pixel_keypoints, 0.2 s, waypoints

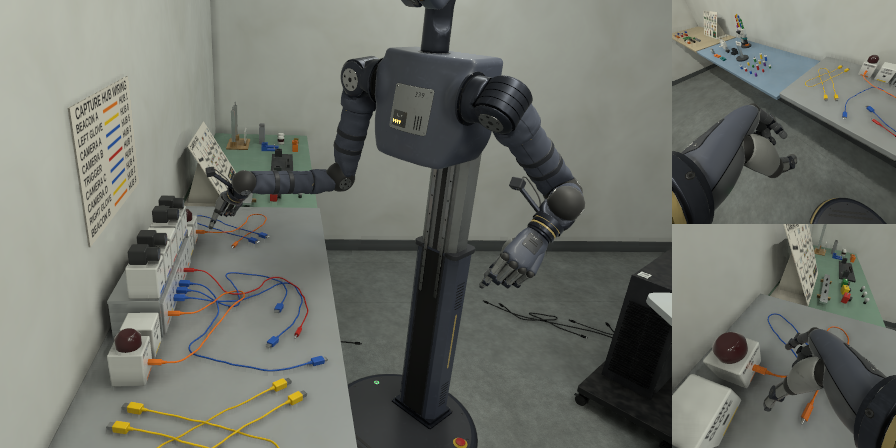R -396 -15 1732, -53 80 29, -9 -39 92, 60, tips 15 -4 124, 15 98 125, 6 44 74, -10 40 66, -21 39 60. L 318 114 1125, -51 67 54, 44 -34 83, 17, tips 15 -24 124, 15 -69 125, 6 -43 74, -10 -40 66, -22 -39 59. Base. Camera 776, 5 -92 -40

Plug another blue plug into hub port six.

R398443504381495501380485494t500508500i500486500m500500499r500500500l500500500 L689524500651575498648584503t500500500i500501500m500500500r500501499l500500500 B500500500
